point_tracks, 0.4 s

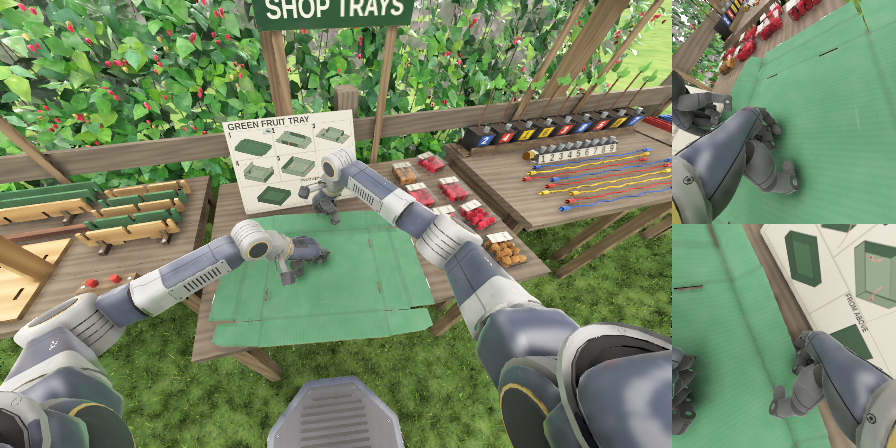R -26 -8 737, 22 82 53, -59 -32 74, 31, tips 16 17 107, 15 82 109, 6 43 75, -10 40 66, -21 39 59. L -74 130 659, 0 66 76, -83 43 -37, 28, tips 16 -17 106, 16 -77 107, 6 -44 75, -10 -40 66, -21 -39 60. Base. Head -6 49. Camera 581, 0 -66 -75
0: (317.5, 187.8, 0.673)
1: (331.6, 223.2, 0.718)
2: (322.8, 218.3, 0.756)
3: (0.016, 0.017, 0.107)
4: (0.015, 0.082, 0.109)
5: (0.006, 0.043, 0.075)
6: (-0.010, 0.040, 0.066)
7: (-0.021, 0.039, 0.059)
10: (305.7, 243.4, 0.569)
11: (302.6, 271.5, 0.651)
12: (316.8, 263.3, 0.668)
13: (0.016, -0.017, 0.106)
14: (0.016, -0.077, 0.107)
15: (0.006, -0.044, 0.075)
16: (-0.010, -0.040, 0.066)
17: (-0.021, -0.039, 0.060)
base: (0.000, 0.000, 0.000)
head: (-0.099, 0.849)

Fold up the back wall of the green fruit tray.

0: (317.2, 191.4, 0.629)
1: (330.6, 227.9, 0.680)
2: (323.9, 224.1, 0.706)
3: (0.016, 0.017, 0.106)
4: (0.017, 0.073, 0.105)
5: (0.006, 0.044, 0.074)
6: (-0.010, 0.040, 0.065)
10: (305.7, 245.4, 0.575)
11: (302.4, 273.1, 0.656)
12: (316.8, 264.7, 0.675)
13: (0.015, -0.016, 0.107)
14: (0.016, -0.078, 0.108)
15: (0.007, -0.044, 0.075)
16: (-0.010, -0.041, 0.066)
head: (-0.101, 0.848)
